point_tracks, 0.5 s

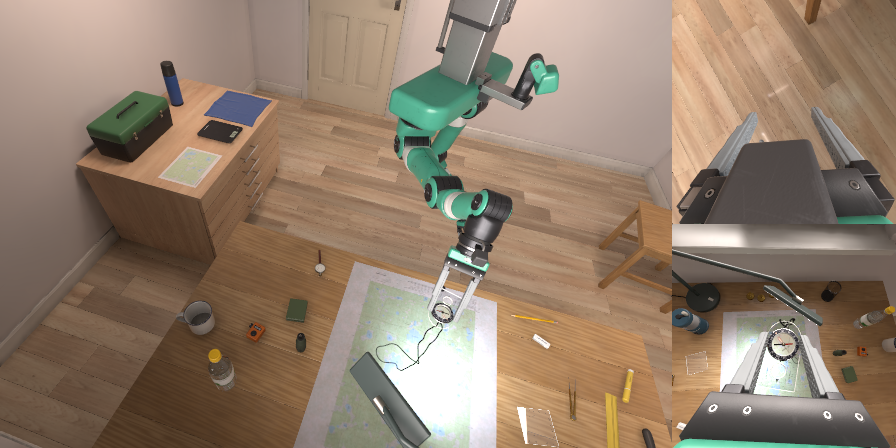R 236 188 796, -32 92 24, -90 -37 22, 46. L 651 88 1808, 28 84 46, -68 51 -52, 80. Base. Camera 1938, 7 -66 -75
0: (465.7, 260.3, 0.768)
1: (458.0, 315.9, 0.789)
2: (428.8, 303.1, 0.803)
10: (463.5, 220.4, 1.753)
11: (461.4, 246.4, 1.782)
12: (471.4, 235.5, 1.834)
base: (0.000, 0.000, 0.000)

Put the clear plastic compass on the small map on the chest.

0: (466.2, 258.8, 0.766)
1: (452.6, 312.1, 0.789)
2: (434.8, 304.3, 0.798)
10: (463.5, 220.3, 1.753)
11: (461.4, 246.4, 1.782)
12: (471.4, 235.5, 1.834)
